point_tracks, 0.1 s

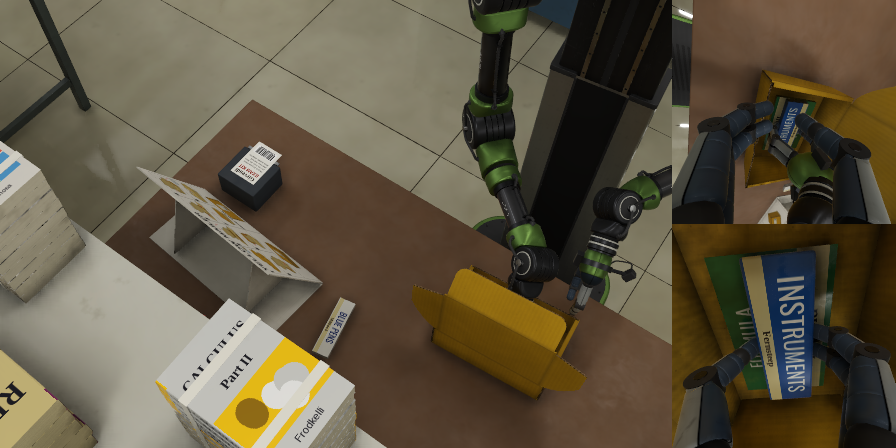R 383 252 1825, 3 52 85, 53 -73 43, 52, tips 0 -33 145, 12 36 146, -12 36 146. L 519 170 1732, -15 74 65, -33 58 -74, 24, tips 0 21 145, 12 -20 147, -12 -20 146. Base. Camera 1730, -3 -52 -85
0: (511.4, 311.0, 1.722)
1: (496.1, 346.0, 1.809)
2: (509.8, 321.0, 1.840)
3: (0.000, -0.033, 0.145)
4: (0.012, 0.036, 0.146)
5: (-0.012, 0.036, 0.146)
10: (594.7, 262.1, 1.653)
11: (573.4, 308.2, 1.715)
12: (575.7, 295.0, 1.748)
13: (0.000, 0.021, 0.145)
14: (0.012, -0.020, 0.147)
15: (-0.012, -0.020, 0.146)
base: (0.000, 0.000, 0.000)

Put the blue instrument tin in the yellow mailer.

0: (511.6, 311.2, 1.724)
1: (497.6, 343.6, 1.814)
2: (508.5, 323.8, 1.839)
3: (0.000, -0.022, 0.143)
4: (0.012, 0.026, 0.145)
5: (-0.012, 0.026, 0.145)
10: (594.7, 262.2, 1.653)
11: (573.4, 308.3, 1.715)
12: (575.7, 295.1, 1.748)
15: (-0.012, -0.020, 0.147)
